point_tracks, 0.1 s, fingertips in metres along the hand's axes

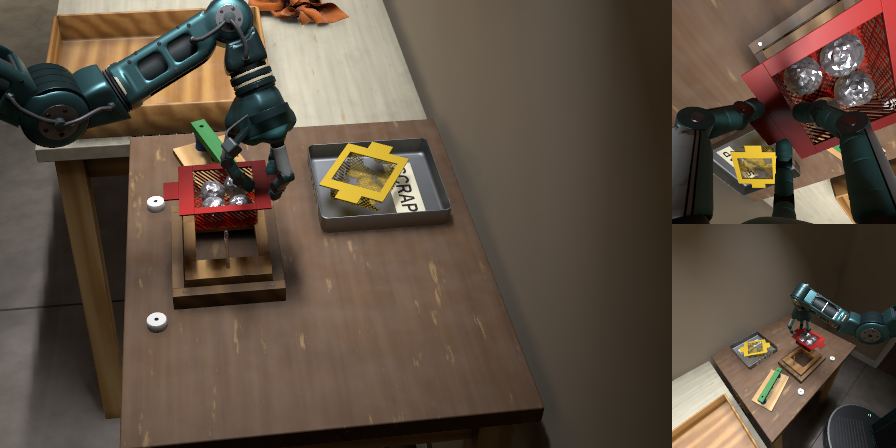R -109 -63 1454, -2 77 64, -62 -51 59, 35, tips 0 -30 151, 16 9 152, -26 15 152. Base. Camera 1061, 2 -77 -64
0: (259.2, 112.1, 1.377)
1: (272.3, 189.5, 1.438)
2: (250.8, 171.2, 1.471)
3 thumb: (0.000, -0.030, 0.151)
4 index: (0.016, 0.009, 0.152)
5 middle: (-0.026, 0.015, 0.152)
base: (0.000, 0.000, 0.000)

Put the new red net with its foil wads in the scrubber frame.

0: (258.8, 109.4, 1.381)
1: (268.8, 184.0, 1.447)
2: (253.2, 170.6, 1.471)
3 thumb: (0.000, -0.016, 0.147)
4 index: (-0.002, -0.002, 0.141)
5 middle: (-0.007, 0.006, 0.144)
